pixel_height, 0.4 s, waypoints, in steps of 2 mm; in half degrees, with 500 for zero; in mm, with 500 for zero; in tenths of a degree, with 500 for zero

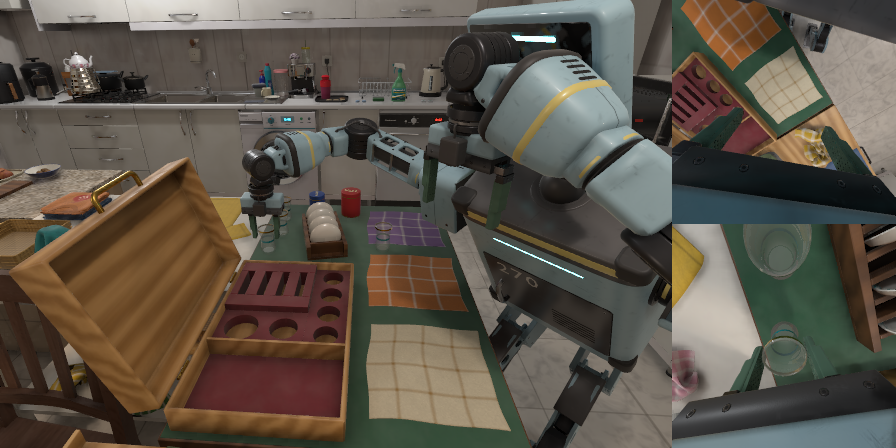R -209 524 948, 0 100 1, 100 0 -8, 54. L 188 249 531, 0 100 0, 59 0 -81, 110. Base. Camera 1386, -1 46 89, 100 1 0

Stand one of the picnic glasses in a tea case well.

R265233431500500500494 L458205568 B500500500
